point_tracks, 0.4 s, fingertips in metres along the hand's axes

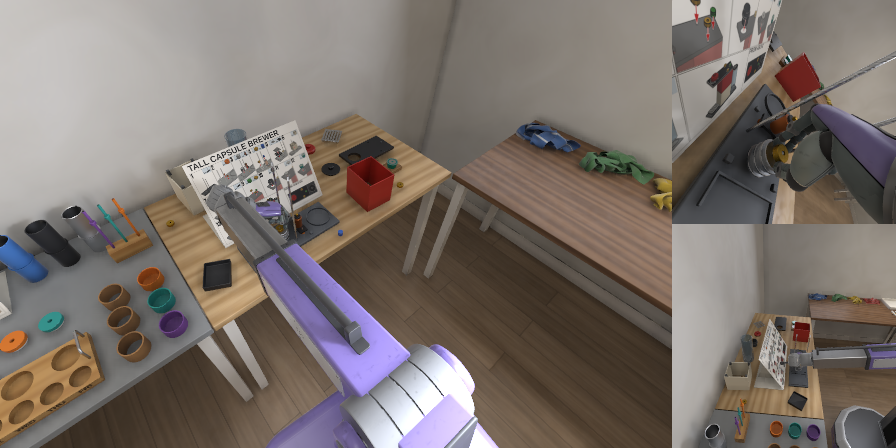R -191 10 1083, 27 73 63, 81 -52 26, 18, tips 9 29 121, 26 61 122, 5 64 122, -8 28 65, -17 31 57. Base. Camera 894, 0 -66 -75
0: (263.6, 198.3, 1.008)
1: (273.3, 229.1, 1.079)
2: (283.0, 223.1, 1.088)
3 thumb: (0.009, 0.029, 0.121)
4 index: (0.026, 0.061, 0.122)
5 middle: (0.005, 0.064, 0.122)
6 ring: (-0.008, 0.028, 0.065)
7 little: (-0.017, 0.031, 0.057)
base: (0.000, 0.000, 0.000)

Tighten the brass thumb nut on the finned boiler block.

0: (264.2, 197.5, 1.010)
1: (275.1, 227.5, 1.081)
2: (281.1, 224.5, 1.086)
3 thumb: (0.024, 0.060, 0.107)
4 index: (0.021, 0.045, 0.118)
5 middle: (0.005, 0.048, 0.115)
6 ring: (-0.009, 0.028, 0.063)
